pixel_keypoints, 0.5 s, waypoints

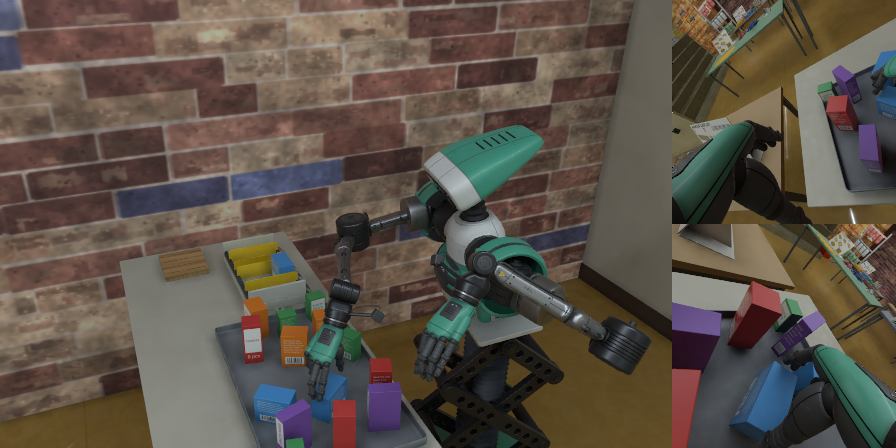R -17 382 1497, 1 89 45, -49 39 -78, 96, tips 15 -12 123, 23 106 124, 6 105 125, -10 41 66, -21 39 59. L 215 282 1297, 2 90 43, 74 -30 60, 96, tips 15 12 123, 21 -106 124, 4 -106 125, -13 -107 122, -28 -104 102. Base. Camera 1914, 0 -90 -44

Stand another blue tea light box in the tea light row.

R492681505504720505481762505t500500500i500499501m500500500r500500500l500500500 L604627500 B500500500
